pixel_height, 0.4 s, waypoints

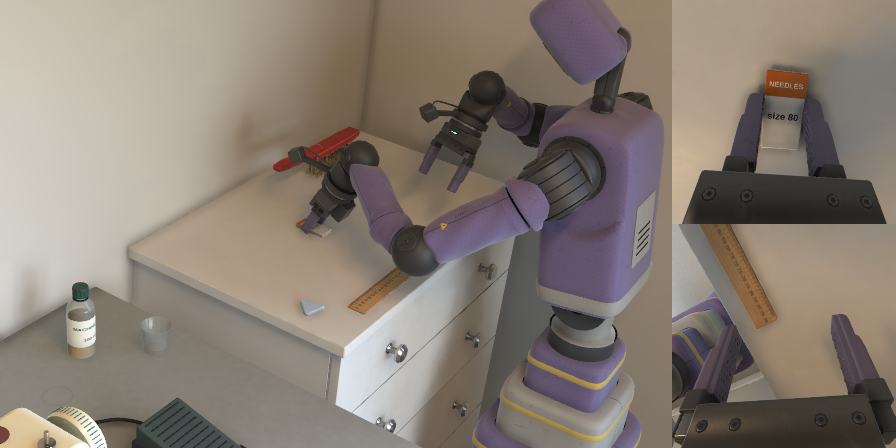R 274 899 1803, -38 88 -28, -60 0 80, 68. L 56 1003 1778, -38 89 25, 56 0 83, 30. Camera 1017, 5 49 87, 100 -10 0

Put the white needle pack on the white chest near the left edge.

R439175118500499500500 L313219021500500500496
